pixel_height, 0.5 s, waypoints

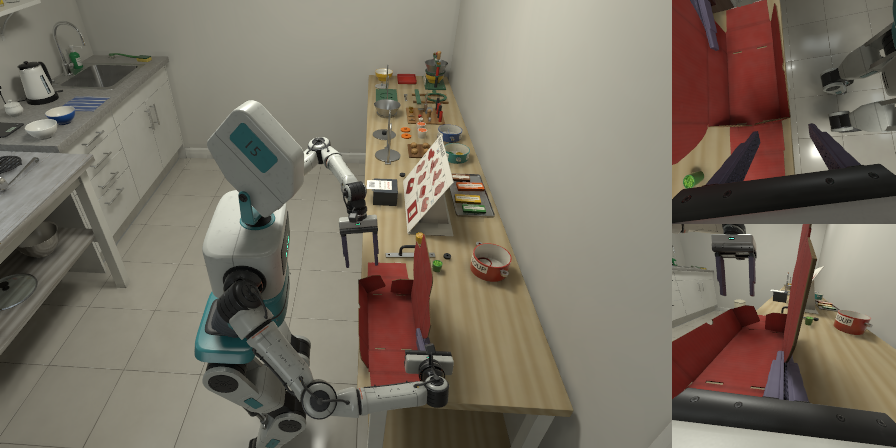R 260 1100 881, 3 30 95, 100 2 -4, 3. L 88 1043 1146, 10 94 -32, -99 11 1, 90. Base. Camera 1166, 0 61 80, 100 0 0

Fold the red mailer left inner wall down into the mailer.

R422330102524500499497 L349257063474493485500 B500500500
